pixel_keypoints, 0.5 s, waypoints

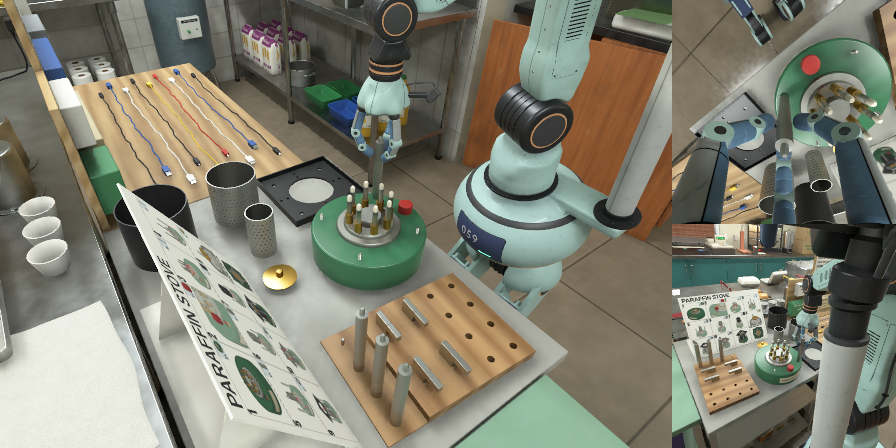R 87 -147 860, 0 77 64, -54 54 -65, 24, tips 0 -20 147, 17 10 147, -17 10 147. Base. Camera 627, 0 -77 -64

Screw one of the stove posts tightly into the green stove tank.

R546302500537382497548394502t500505500i496498500m505498500 B500500500
